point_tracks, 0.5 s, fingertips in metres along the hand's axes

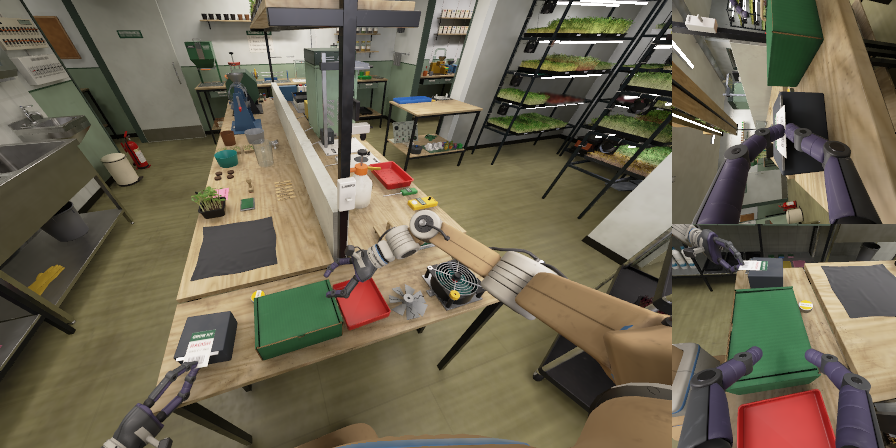R -19 169 639, -79 52 33, -12 -65 75, 49, tips 0 -33 146, 0 32 147. L -345 348 539, 35 -45 82, 3 88 47, 0, tips 0 8 145, 0 -5 146. Base. Camera 1572, 0 -76 -65
0: (363.3, 262.7, 0.600)
1: (329.7, 293.1, 0.613)
2: (327.3, 272.5, 0.665)
3 thumb: (0.000, -0.033, 0.146)
4 index: (0.000, 0.032, 0.147)
10: (138.0, 427.7, 0.441)
11: (192.8, 370.1, 0.544)
12: (190.0, 365.3, 0.534)
13 thumb: (0.000, 0.008, 0.145)
14 index: (0.000, -0.005, 0.146)
base: (0.000, 0.000, 0.000)

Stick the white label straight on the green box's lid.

0: (363.3, 262.8, 0.599)
1: (329.3, 290.4, 0.619)
2: (327.5, 275.0, 0.658)
3 thumb: (0.000, -0.024, 0.146)
4 index: (0.000, 0.023, 0.147)
10: (112.1, 434.9, 0.393)
11: (177.5, 370.3, 0.496)
12: (174.1, 365.0, 0.487)
13 thumb: (0.000, -0.002, 0.141)
14 index: (0.000, 0.011, 0.138)
